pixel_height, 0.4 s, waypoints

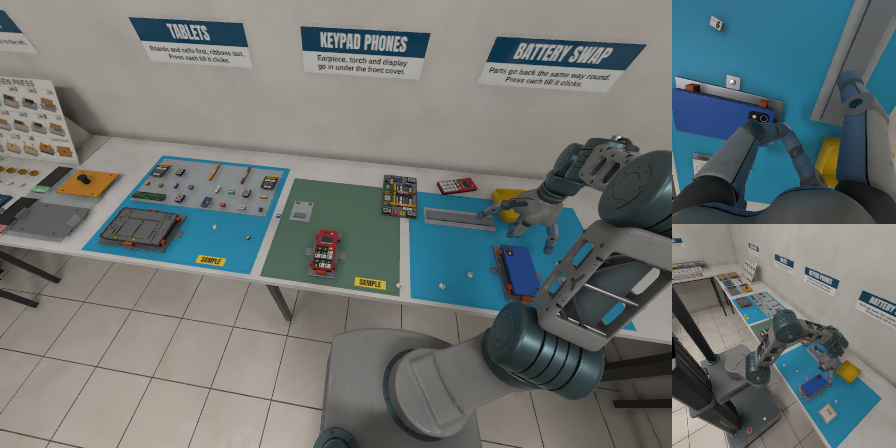R 524 617 423, 1 100 1, 64 -1 77, 0, tips 0 -6 158, 97 0 156, 0 9 158, -98 0 156. Base. Camera 693, 0 81 59, 100 0 0

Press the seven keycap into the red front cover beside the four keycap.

R479234076500519501500t500521486i499500500m500469478r500500500 B500500500
